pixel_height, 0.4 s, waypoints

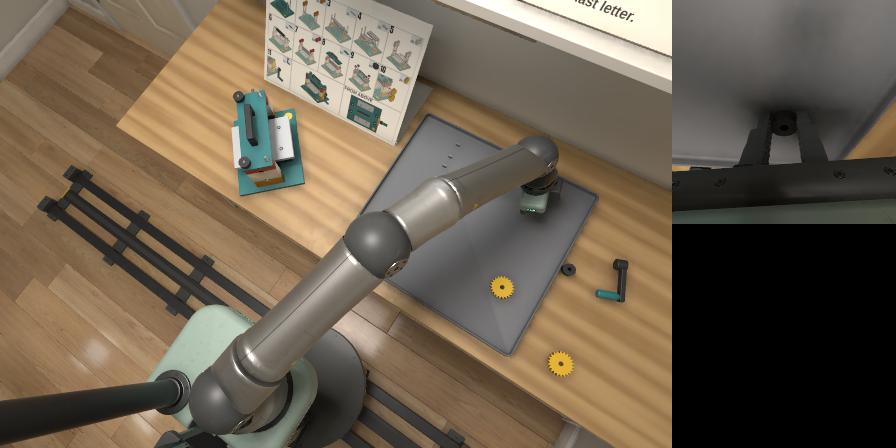R 330 937 313, 31 94 -10, 32 0 95, 24. Base. Camera 958, -13 95 29, 99 14 0

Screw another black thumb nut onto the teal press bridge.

R537199046500497500489 B500500500
